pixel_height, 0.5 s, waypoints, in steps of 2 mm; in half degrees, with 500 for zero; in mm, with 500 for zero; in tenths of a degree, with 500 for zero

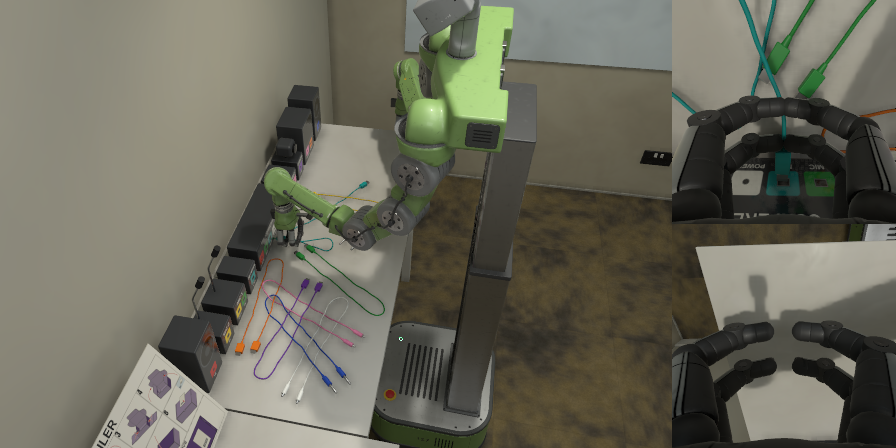R 205 1325 1866, 0 100 0, -23 0 -97, 14, tips 18 -15 131, 18 15 130, -18 15 130, -18 -15 131. L -192 1360 1326, 9 100 -1, -24 1 -97, 0, tips 18 4 131, 18 -5 131, -18 -7 130, -18 8 129. Base. Camera 2249, -3 70 72, 100 4 0

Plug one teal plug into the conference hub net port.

R403130462500500500501t500500500i500500501m500500500r500500500 L288241443500500499501t500483486i500527479m500524482r500476482 B500500500
